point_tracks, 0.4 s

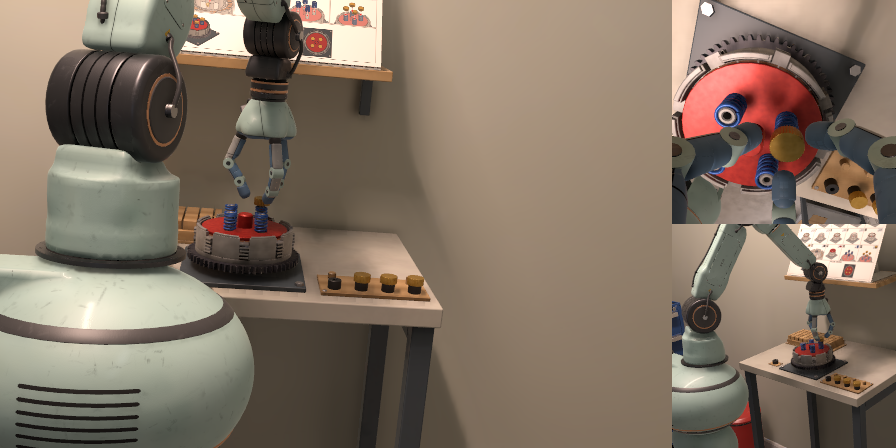R -120 -52 1455, -9 97 23, 99 10 -4, 36, tips 0 -26 146, 23 13 146, -22 13 146. Base. Camera 431, 9 -97 -24
0: (266.2, 116.6, 1.427)
1: (243.6, 188.9, 1.456)
2: (277.8, 192.4, 1.454)
3: (0.000, -0.026, 0.146)
4: (0.023, 0.013, 0.146)
5: (-0.022, 0.013, 0.146)
base: (0.000, 0.000, 0.000)

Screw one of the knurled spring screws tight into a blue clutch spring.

0: (266.3, 116.5, 1.428)
1: (248.0, 192.3, 1.433)
2: (272.6, 188.9, 1.478)
